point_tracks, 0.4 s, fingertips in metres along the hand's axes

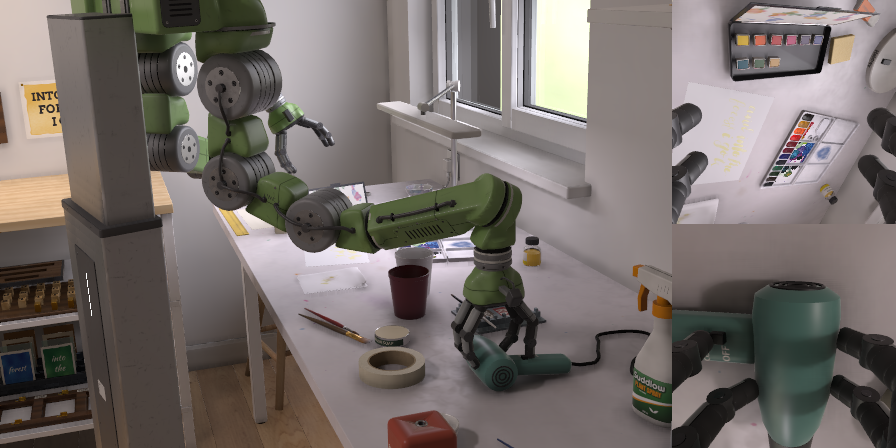R 259 208 1412, 6 96 28, -96 13 -24, 79, tips 19 -54 148, 18 41 148, -18 39 148, -18 -25 146. L -70 -179 2251, 55 81 21, 76 -59 27, 109, tips 19 63 147, 18 -62 147, -18 -63 146, -18 63 147. Base. Camera 649, -5 -96 -27
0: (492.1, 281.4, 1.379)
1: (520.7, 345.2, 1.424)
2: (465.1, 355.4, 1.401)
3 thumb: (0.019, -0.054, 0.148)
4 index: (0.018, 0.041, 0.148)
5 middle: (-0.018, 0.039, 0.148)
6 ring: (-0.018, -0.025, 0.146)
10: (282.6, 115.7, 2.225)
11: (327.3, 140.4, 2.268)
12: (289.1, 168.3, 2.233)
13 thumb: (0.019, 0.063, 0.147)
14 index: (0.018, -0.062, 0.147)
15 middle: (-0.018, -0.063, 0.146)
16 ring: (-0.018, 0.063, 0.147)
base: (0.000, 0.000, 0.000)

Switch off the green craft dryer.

0: (490.3, 282.4, 1.378)
1: (511.3, 347.7, 1.420)
2: (469.9, 355.0, 1.403)
3 thumb: (0.018, -0.041, 0.147)
4 index: (0.018, 0.034, 0.146)
5 middle: (-0.018, 0.033, 0.146)
6 ring: (-0.018, -0.034, 0.146)
10: (282.6, 115.8, 2.226)
11: (327.3, 140.4, 2.268)
12: (289.1, 168.3, 2.233)
13 thumb: (0.019, 0.063, 0.146)
14 index: (0.018, -0.063, 0.147)
